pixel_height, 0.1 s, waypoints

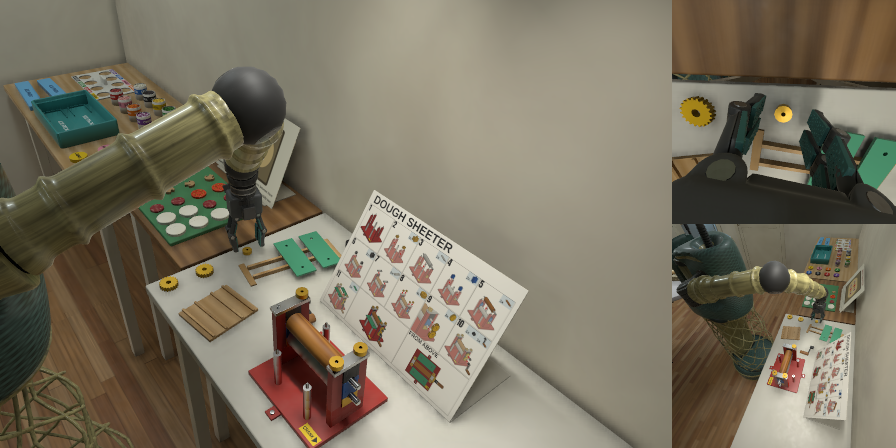R -206 865 1140, -1 100 0, 92 1 40, 57. Base. Camera 913, 2 58 82, 100 -3 0

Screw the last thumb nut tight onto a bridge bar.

R246238048500500500500 B500500500
